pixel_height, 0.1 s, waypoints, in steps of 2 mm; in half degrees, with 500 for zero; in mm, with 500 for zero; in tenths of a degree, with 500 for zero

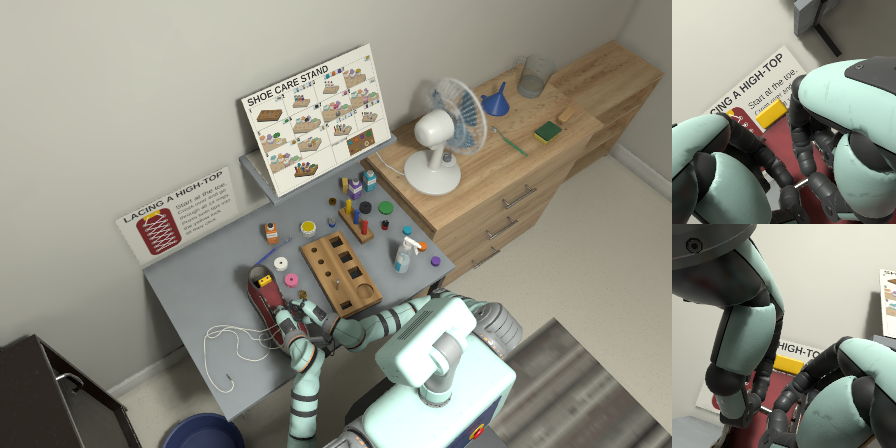R -100 1372 600, -85 50 16, -33 -74 59, 0, tips 15 32 91, 16 44 92, 6 37 55. L -113 1371 587, -19 84 51, 55 52 -65, 0, tips 15 -32 91, 16 -45 92, 6 -37 60. Base. Camera 1505, 2 83 55, 100 -3 0

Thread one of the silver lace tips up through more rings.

R287311067500500499500t500505497i501495497m500500500 L282315067t500502500i500499500m500500501 B499500500
